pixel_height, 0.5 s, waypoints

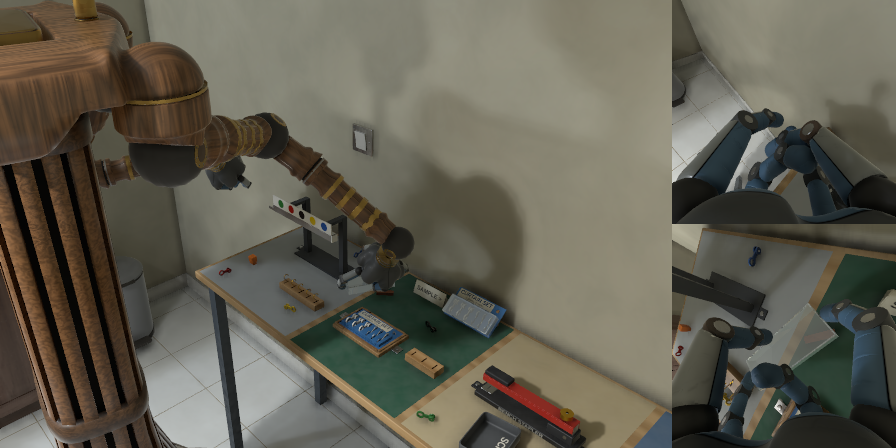R 77 1005 1508, -22 78 59, 23 63 -75, 0, tips 0 -35 174, 79 -1 179, 0 -26 113, -79 -1 179. L -339 884 1942, 25 67 70, 51 -70 49, 0, tips 0 -21 146, 15 0 179, 0 24 105, -15 0 179. Base. Camera 1059, -1 48 88, 100 2 0

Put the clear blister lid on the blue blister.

R366287084497558495501t500500500i496500500m500500500r504500500 L240181176499500500501t500495492i500500500m500501506r500500499 B500500500
